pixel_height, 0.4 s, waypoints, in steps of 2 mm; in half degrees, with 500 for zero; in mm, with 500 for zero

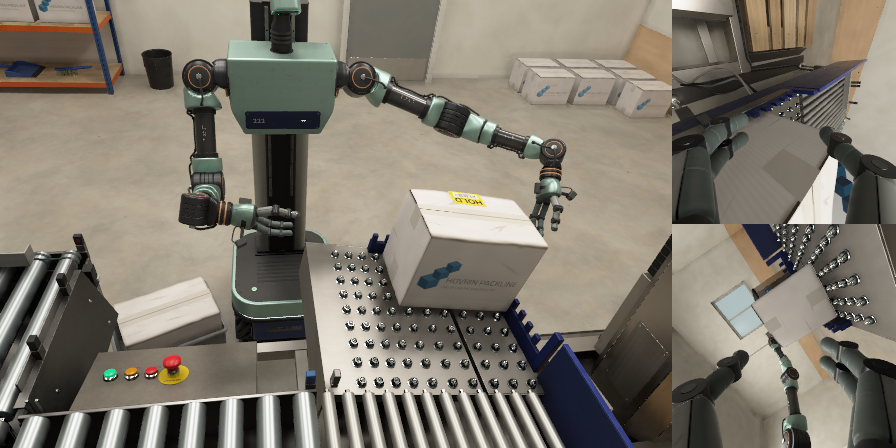R -69 728 924, 98 19 12, -22 85 47, 79, tips 0 -48 146, 12 48 147, -12 48 147. L 659 795 1038, -13 65 -75, 2 -76 -65, 79, tips 0 48 146, 12 -47 147, -12 -47 146. Camera 1613, 4 62 79, 100 -7 0

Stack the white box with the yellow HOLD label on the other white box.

R289221442500500500501t500500500i500500500m500500500 L525242387496506517500t500500500i500500500m500500500
